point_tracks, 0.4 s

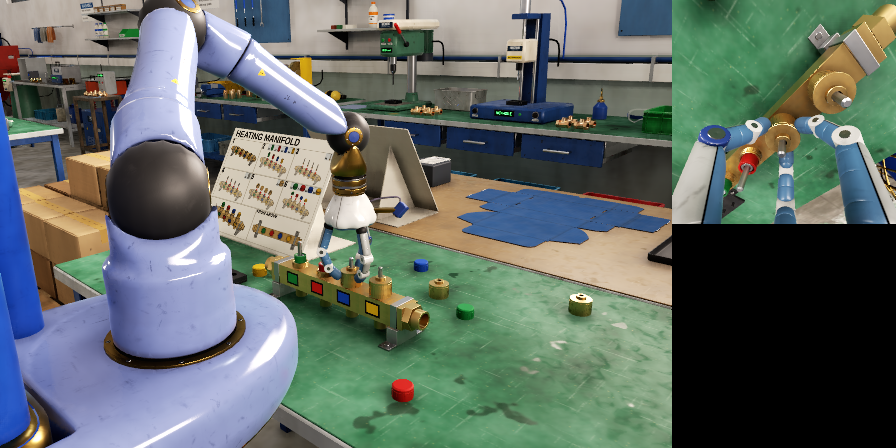R 29 86 1092, 3 95 30, -52 28 -81, 33, tips 0 -26 146, 21 10 146, -20 15 146. Base. Camera 506, -3 -95 -30
0: (349.0, 207.0, 1.056)
1: (357.9, 265.3, 1.114)
2: (343.2, 275.2, 1.071)
3: (0.000, -0.026, 0.146)
4: (0.021, 0.010, 0.146)
5: (-0.020, 0.015, 0.146)
base: (0.000, 0.000, 0.000)

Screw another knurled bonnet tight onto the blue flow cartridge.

0: (348.9, 202.0, 1.053)
1: (358.3, 260.2, 1.114)
2: (342.7, 270.9, 1.066)
3: (0.000, -0.028, 0.146)
4: (0.022, 0.012, 0.146)
5: (-0.023, 0.016, 0.146)
